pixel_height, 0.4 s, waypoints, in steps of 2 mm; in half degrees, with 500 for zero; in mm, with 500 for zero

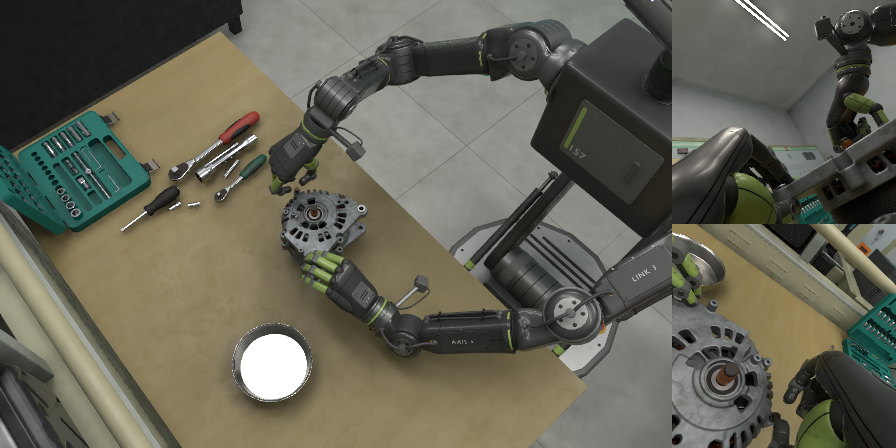R -91 1105 678, -1 100 -1, -86 -1 -51, 8, tips 17 30 106, 18 64 108, 7 43 74, -9 41 66, -21 39 59. L -49 1104 516, -78 30 55, 26 95 -15, 10, tips 15 -33 124, 18 -57 124, 4 -58 124, -12 -54 121, -28 -56 109. Camera 1968, -1 88 47, 100 1 0

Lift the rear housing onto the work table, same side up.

R294187432502505500500t500500500i500500500m500500499r500500499l500500500 L314261431499500500491t505467485i502518492m500508496l500500500
